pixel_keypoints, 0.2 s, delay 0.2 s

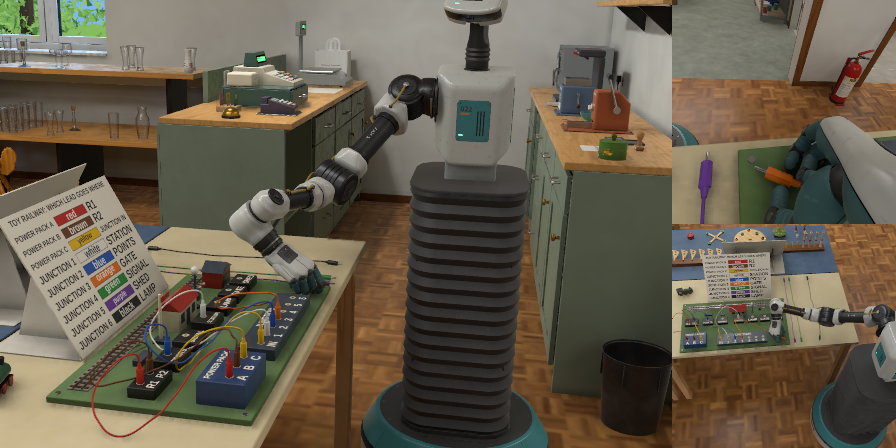R -61 159 1871, 26 80 55, 76 18 -62, 10, tips 18 29 106, 18 65 108, 7 43 74, -10 40 66, -21 39 60. Base. Camera 1416, 2 -96 -26

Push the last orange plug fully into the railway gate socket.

R459541500470598499477602502t499505500i501494500m500500500r500500500l500500500 B500500500
